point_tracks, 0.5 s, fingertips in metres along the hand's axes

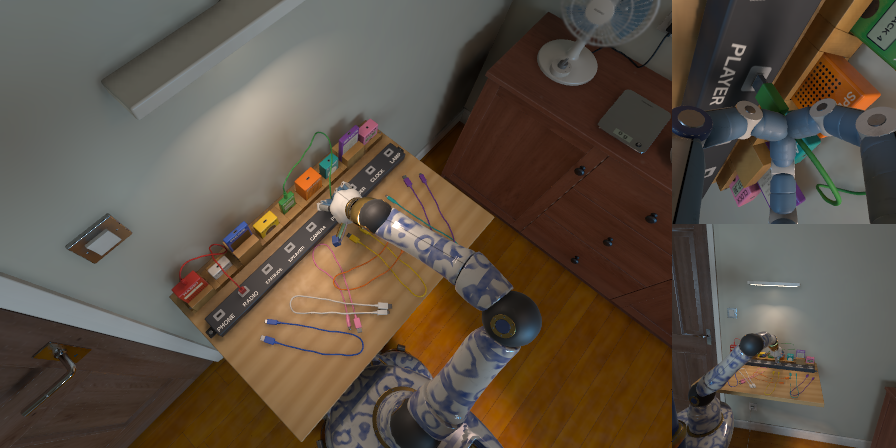R -11 -61 1082, -39 -18 90, -55 -74 -38, 0, tips 0 -5 132, 6 5 134, -9 4 134. Base. Camera 1052, 0 -39 -92
0: (349.7, 206.7, 0.974)
1: (333.1, 203.2, 1.086)
2: (329.1, 197.6, 1.079)
3 thumb: (0.000, -0.005, 0.132)
4 index: (0.006, 0.005, 0.134)
5 middle: (-0.009, 0.004, 0.134)
base: (0.000, 0.000, 0.000)

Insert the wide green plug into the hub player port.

0: (349.5, 206.1, 0.983)
1: (335.3, 205.6, 1.099)
2: (326.9, 194.0, 1.083)
3 thumb: (0.000, 0.012, 0.115)
4 index: (-0.020, -0.012, 0.104)
5 middle: (0.018, -0.010, 0.105)
